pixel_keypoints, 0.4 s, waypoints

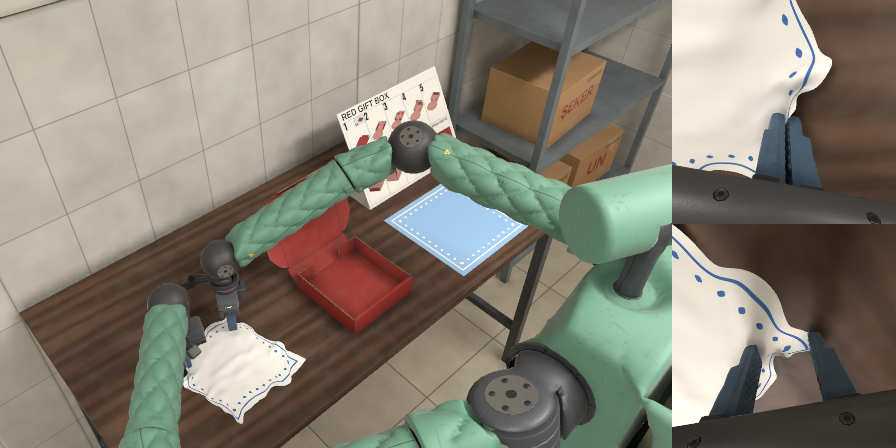R -259 233 1524, 1 74 67, -23 -66 72, 42. L -350 322 1427, 0 74 67, -91 28 -31, 2. Base. Camera 1214, 0 -74 -68

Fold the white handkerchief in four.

R389589504397653502394621505 L341657501347707501353703500 B500500500
